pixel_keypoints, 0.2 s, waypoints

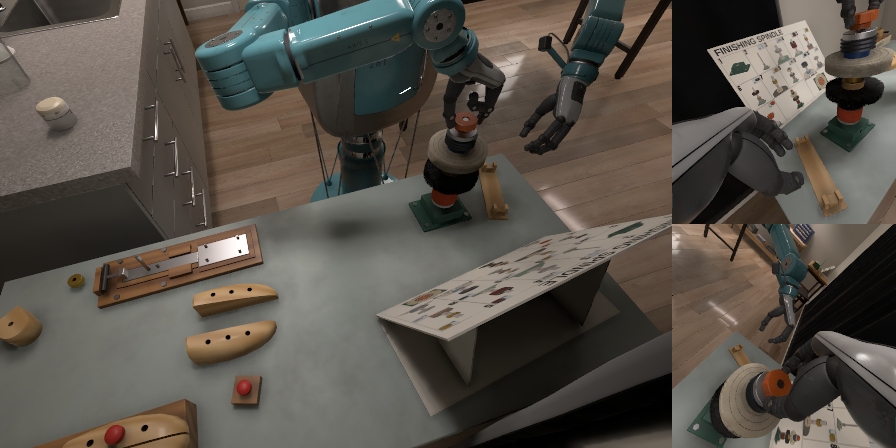R 231 -186 625, 4 60 80, 98 -19 9, 21, tips 16 22 124, 14 72 125, 7 44 67. L 428 -187 778, -41 55 73, 0 -80 60, 33, tips 15 -23 124, 23 -71 125, 7 -71 125. Base. Camera 661, -5 -60 -80

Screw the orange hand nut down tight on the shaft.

R648244498620342506636344492t501516496i503484496m500500498 L741307500687360502696387496t501499500i501500500m500499500 B500500500
